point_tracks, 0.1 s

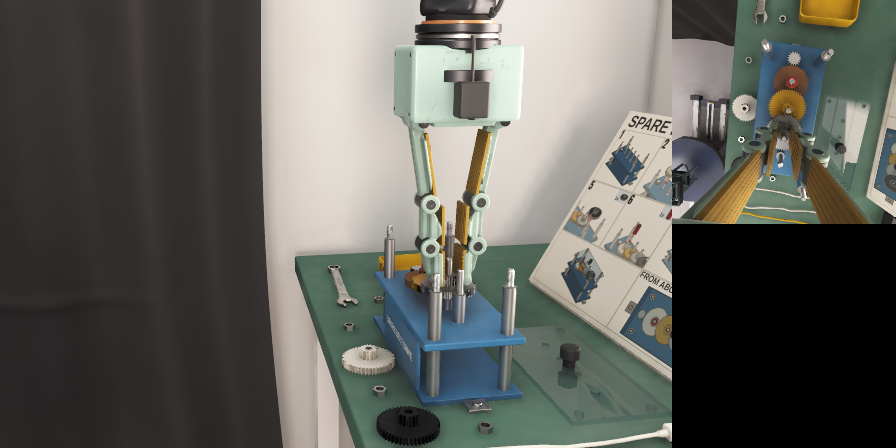R 129 44 802, 0 97 25, 99 -4 16, 18. Base. Camera 370, 0 -97 -25
0: (452.0, 157.1, 0.772)
1: (431.8, 262.5, 0.799)
2: (464.1, 260.7, 0.805)
base: (0.000, 0.000, 0.000)

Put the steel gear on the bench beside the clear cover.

0: (452.1, 153.9, 0.771)
1: (439.4, 259.1, 0.799)
2: (456.7, 258.2, 0.803)
